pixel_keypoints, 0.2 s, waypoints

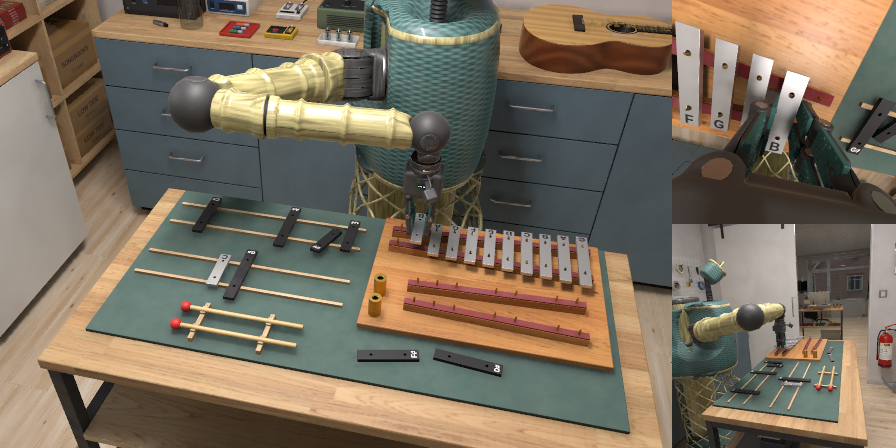R 185 -2 1452, -1 79 61, -97 -14 18, 23. Base. Camera 977, 1 -79 -61

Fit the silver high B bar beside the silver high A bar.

R586433501589501502574497501 B500500500
